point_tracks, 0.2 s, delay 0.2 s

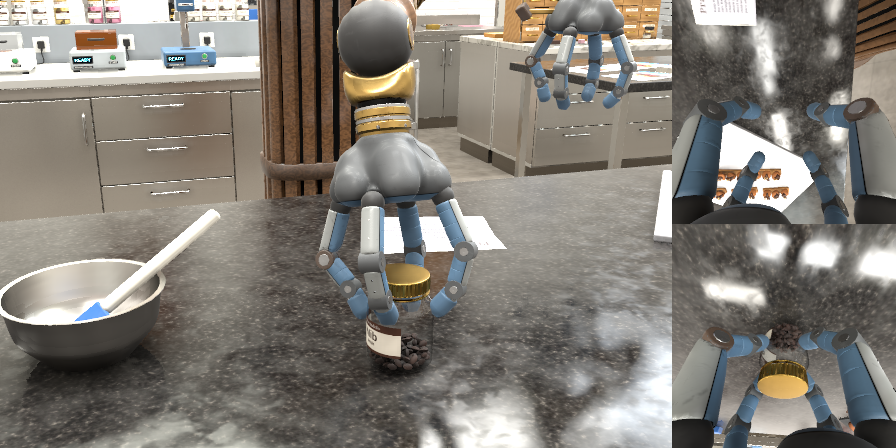R 68 84 767, 9 100 2, 92 -8 -38, 64, tips 0 -42 178, 42 0 178, 0 42 178, -42 0 178. L 426 -228 1268, 1 95 32, -79 -19 59, 94, tips 0 57 179, 56 0 178, 0 -57 179, -57 0 179. Camera 1291, -1 -95 -32
0: (388.5, 189.9, 0.765)
1: (362.0, 302.8, 0.783)
2: (436.9, 299.8, 0.751)
3: (0.000, -0.042, 0.178)
4: (0.042, 0.000, 0.178)
5: (0.000, 0.042, 0.178)
6: (-0.042, 0.000, 0.178)
10: (582.4, 24.2, 1.230)
11: (544.5, 91.6, 1.301)
12: (607.9, 97.2, 1.234)
13: (0.000, 0.057, 0.179)
14: (0.056, 0.000, 0.178)
15: (0.000, -0.057, 0.179)
16: (-0.057, 0.000, 0.179)

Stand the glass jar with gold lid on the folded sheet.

0: (390.0, 154.3, 0.758)
1: (369.7, 268.7, 0.773)
2: (431.9, 265.1, 0.747)
3: (0.000, -0.028, 0.173)
4: (0.023, 0.000, 0.171)
5: (0.000, 0.021, 0.170)
6: (-0.022, 0.000, 0.170)
10: (582.3, 24.2, 1.230)
11: (544.5, 91.6, 1.302)
12: (608.0, 97.2, 1.234)
14: (0.057, 0.000, 0.178)
